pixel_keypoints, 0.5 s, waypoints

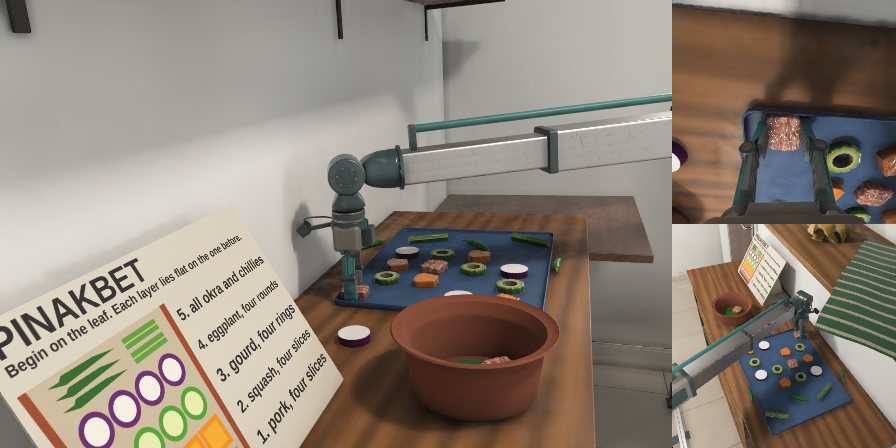R 35 126 1155, 7 96 26, 26 -27 93, 37. Base. Camera 447, -8 -96 -26

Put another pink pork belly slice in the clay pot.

R512484487513579490520566485 B500500500
